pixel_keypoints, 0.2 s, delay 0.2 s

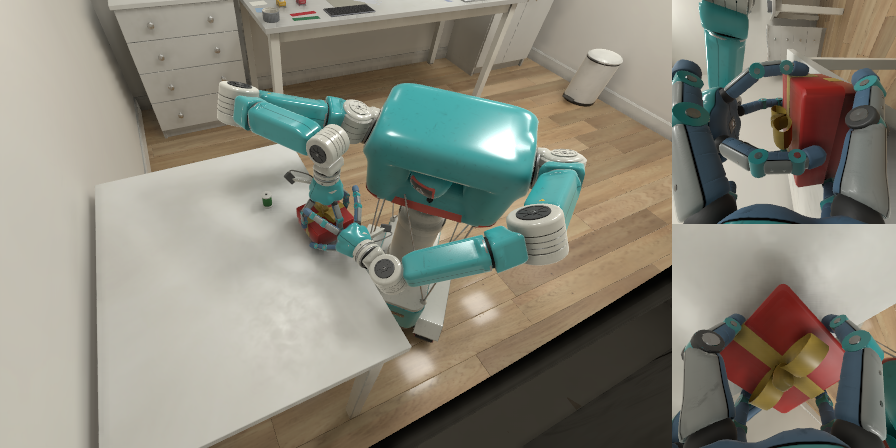R -27 -23 855, -5 64 77, 83 -40 39, 104, tips 0 -60 124, 59 0 123, 0 58 124, -58 0 123. L -13 -13 824, -57 -55 61, 61 22 77, 126, tips 0 86 115, 95 0 109, 0 -93 110, -80 0 120. Camera 1432, 5 -64 -77

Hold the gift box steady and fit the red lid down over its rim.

R490437509470500511505476504t500512501i480498500m501480501r520498500 L524534500511500500474480500t500501499i503500497m500498498r501500501
